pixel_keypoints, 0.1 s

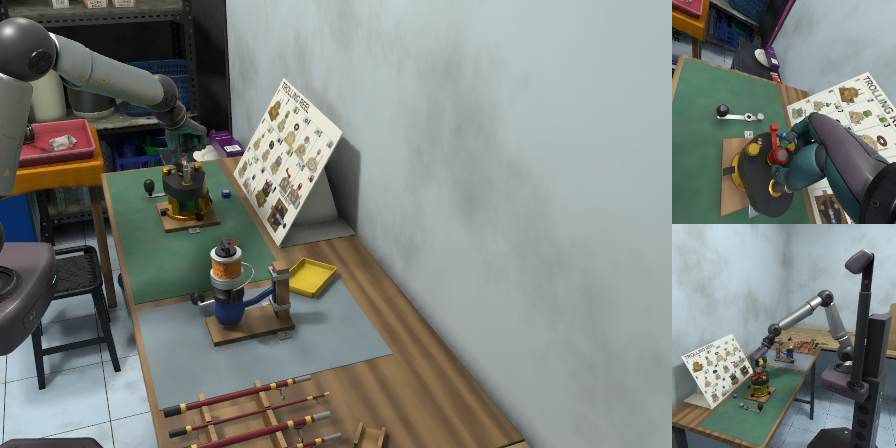R -361 -145 1600, -3 87 49, 23 -47 85, 16, tips 14 24 124, 16 67 125, 7 45 70, -10 42 62, -22 41 55. Base. Camera 794, 3 -88 -48

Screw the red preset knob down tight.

R343335500345411502350404498t486504500i513495500m500500499r500500500l500500500 B500500500
